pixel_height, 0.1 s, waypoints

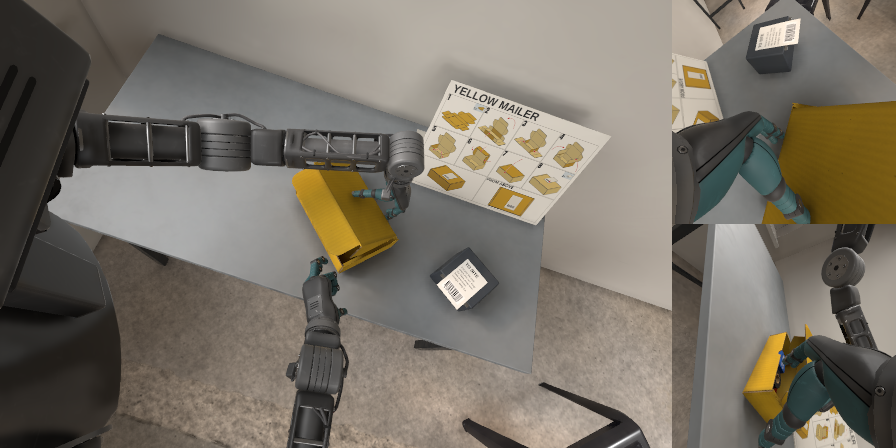R 100 786 134, 50 78 38, -46 -13 88, 96, tips 16 -12 123, 24 102 126, 6 106 125, -10 40 66. L 210 809 352, -49 86 12, -84 -50 21, 96, tips 16 13 123, 24 -106 124, 6 -107 126, -10 -40 66. Base. Camera 913, 13 93 34, 99 -14 0

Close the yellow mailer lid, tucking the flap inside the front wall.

R314274144482493537500t500499500i501505498m500500500r500500500 L373203103500500500492t500495502i500501500m501501500r500501499 B500500500
